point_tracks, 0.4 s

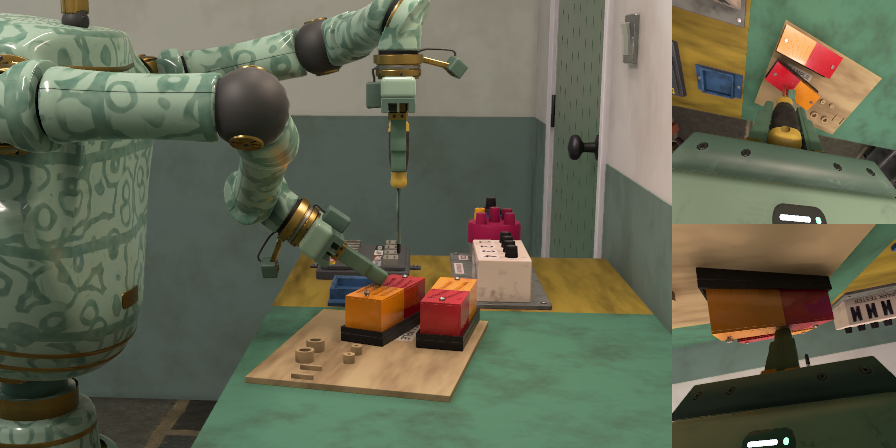R 60 74 1458, 83 55 10, -1 -18 98, 0. L 89 -89 1455, 1 98 17, -6 17 -98, 30. Base. Camera 414, 0 -98 -17
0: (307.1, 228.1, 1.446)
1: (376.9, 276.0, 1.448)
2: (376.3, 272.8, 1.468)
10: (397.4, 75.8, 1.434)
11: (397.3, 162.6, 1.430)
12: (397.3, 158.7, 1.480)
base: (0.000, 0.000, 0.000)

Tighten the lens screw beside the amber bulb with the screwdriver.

0: (307.9, 232.8, 1.446)
1: (376.4, 282.5, 1.449)
2: (375.8, 279.2, 1.468)
10: (391.1, 76.5, 1.412)
11: (401.6, 163.7, 1.419)
12: (379.9, 161.5, 1.447)
